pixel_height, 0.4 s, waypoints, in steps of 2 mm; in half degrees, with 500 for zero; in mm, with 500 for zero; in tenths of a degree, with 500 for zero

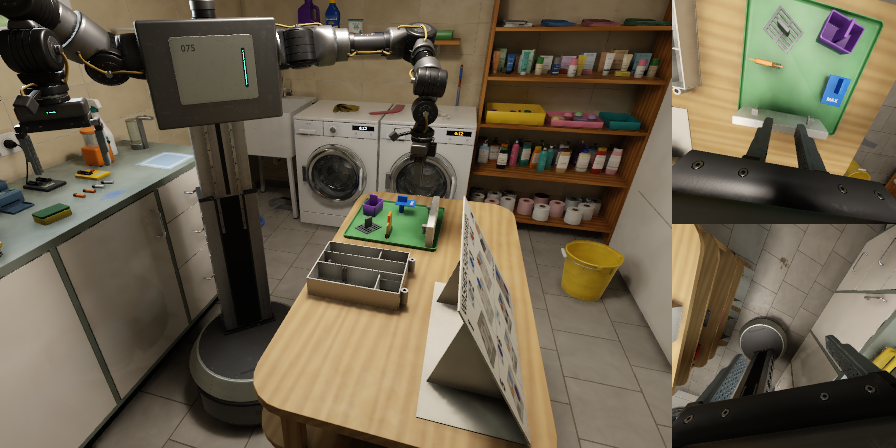R -534 262 747, 0 100 0, -92 0 -40, 110. L 250 467 1144, 0 100 0, 33 0 94, 31. Base. Camera 1488, -1 48 88, 100 2 0

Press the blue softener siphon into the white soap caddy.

R072163613500500500500 L402184470500495500500 B500500500
